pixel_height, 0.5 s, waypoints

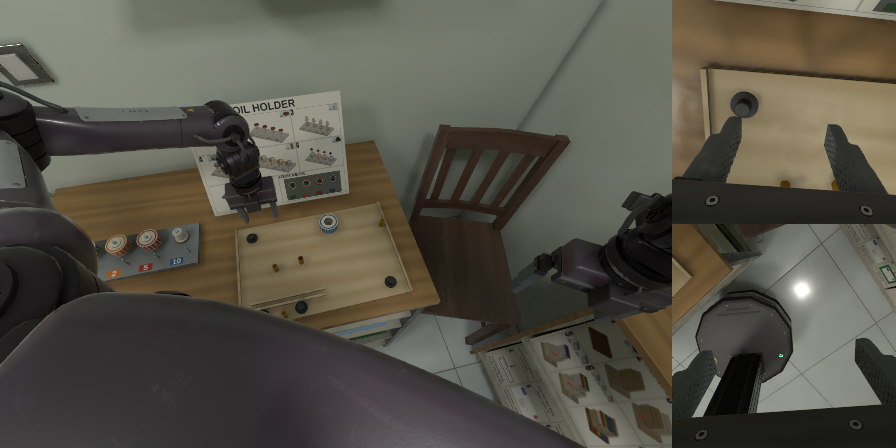R 344 432 133, 0 100 0, 93 0 -38, 110. L -201 628 417, 0 100 -1, 97 0 22, 65. Base. Head 22 58. Camera 725, 0 85 53, 100 0 0

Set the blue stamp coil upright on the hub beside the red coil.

R559298293500500500500 L321211086500500500500 B500500500
